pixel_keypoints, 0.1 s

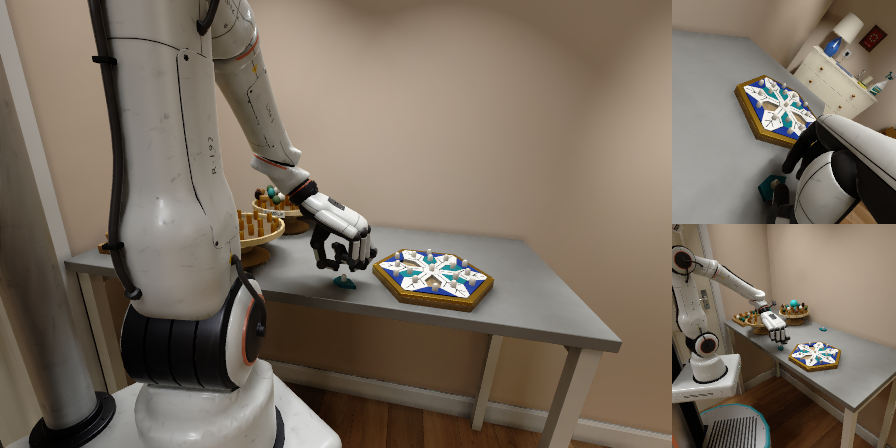R 18 109 709, 1 95 31, 100 2 -10, 7, tips 25 46 155, 25 88 157, 9 61 105, -14 58 93, -30 56 85. Base. Camera 361, 3 -95 -32

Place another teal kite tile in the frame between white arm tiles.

R507501506500575506514575506t500500500i500499500m500500500l500500500 B500500500
